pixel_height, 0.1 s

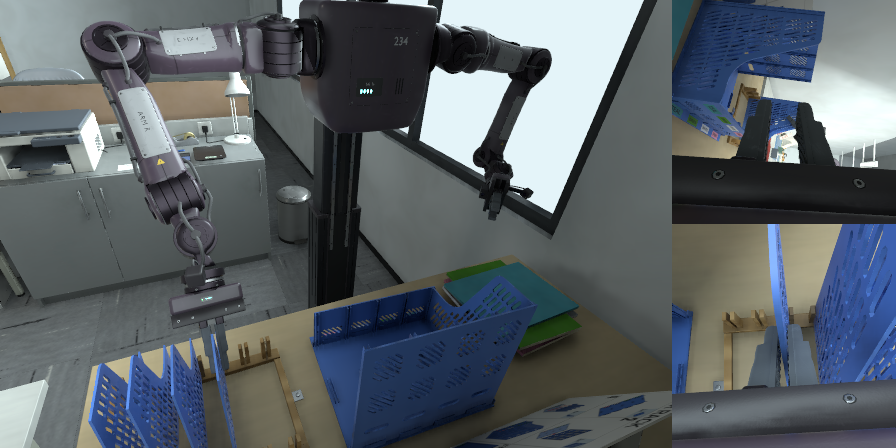R -170 499 363, 25 76 -59, -92 0 -39, 6. L 455 461 835, -39 14 -91, -6 -99 -13, 20. Base. Camera 728, 2 53 85, 100 -4 0

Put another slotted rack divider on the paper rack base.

R218362229500500500495 L493211267 B500500500
